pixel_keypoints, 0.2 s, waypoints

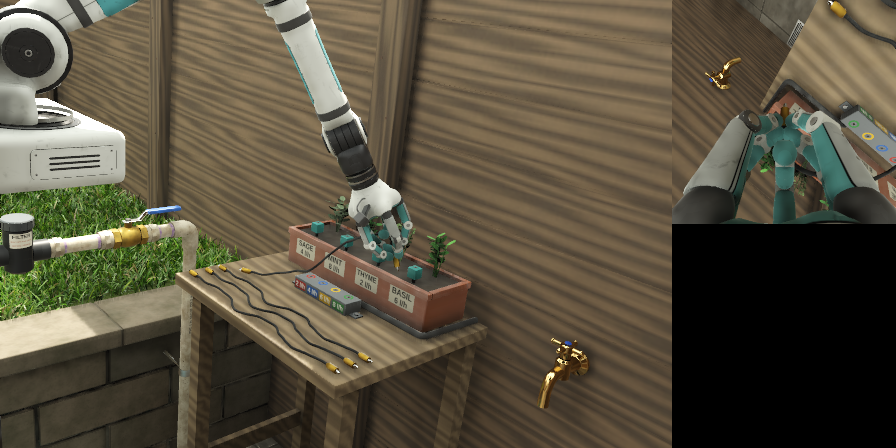R 115 50 1324, 39 86 33, -34 -20 92, 12, tips 0 -16 148, 15 -4 147, 5 2 140, 13 -17 93, -4 -5 140. Camera 1432, 10 -95 -31

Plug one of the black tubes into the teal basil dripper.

R537453501563534505556523508t500502499i498500499m487486484r500500501l517509485
